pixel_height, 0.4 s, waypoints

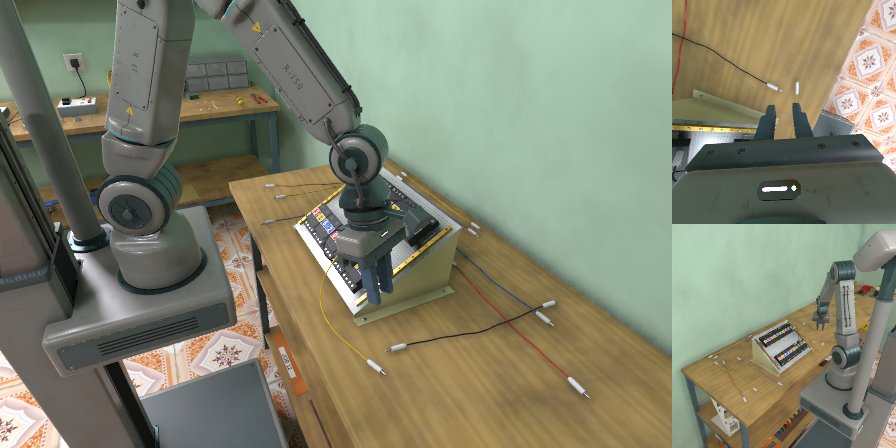R 76 422 453, 19 97 -15, -65 0 -76, 24. Base. Camera 564, 1 55 84, 100 -1 0

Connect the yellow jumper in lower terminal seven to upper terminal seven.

R375351041487537490500 B500500500
